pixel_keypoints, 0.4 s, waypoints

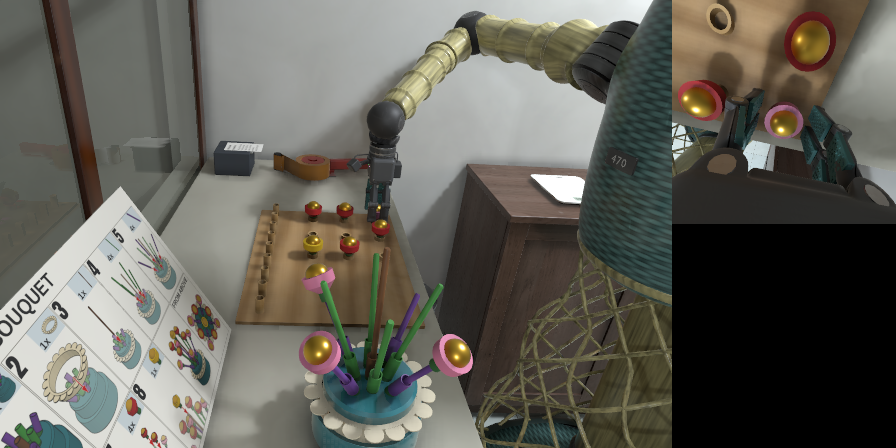R 102 -36 1195, -6 89 46, -3 -46 89, 60. Base. Camera 1324, 6 -89 -45

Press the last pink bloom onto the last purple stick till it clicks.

R544411500540485510537472490 B500500500
